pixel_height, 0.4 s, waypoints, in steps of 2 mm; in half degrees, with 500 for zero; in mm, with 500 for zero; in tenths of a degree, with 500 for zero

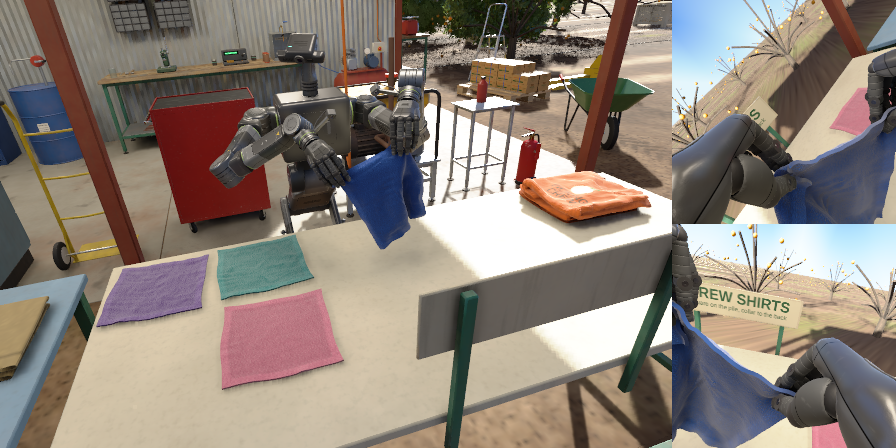R -3 432 1046, 55 79 -25, 9 -36 -93, 0, tips 14 40 124, 22 50 126, 3 48 126, -13 47 122, -28 49 109. L 142 362 1054, -9 94 -31, 27 33 91, 0, tips 12 -36 124, 21 -50 126, 4 -52 126, -13 -47 122, -28 -49 109. Base. Camera 1516, -3 48 88, 100 6 0

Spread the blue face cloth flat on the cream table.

R338176552491489527500t507542474i496474486m503487491r500500500l500500500 L397156570497509501499t509455474i497526486m501515492r500499500l500500500 B500500500
